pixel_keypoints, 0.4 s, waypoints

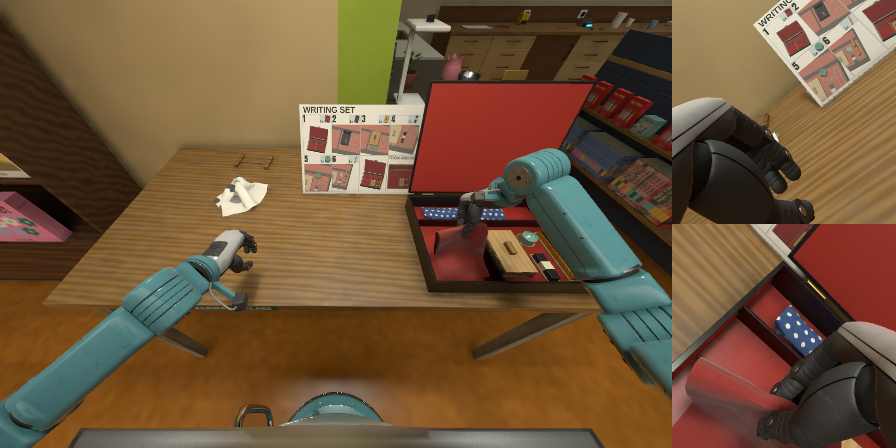R 335 17 587, -1 84 53, 1 -53 84, 0, tips 15 37 126, 22 52 126, 5 53 126. L -204 77 529, 9 36 93, -1 93 -36, 18, tips 15 -30 124, 21 -64 125, 4 -63 125. Base. Head 0 49. Camera 1364, 0 -66 -75

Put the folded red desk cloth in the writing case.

R631449579620512566615504575t501520493i499490496m500494497 L383527499412561498414533502t500501500i500500500m500500500 B500501500
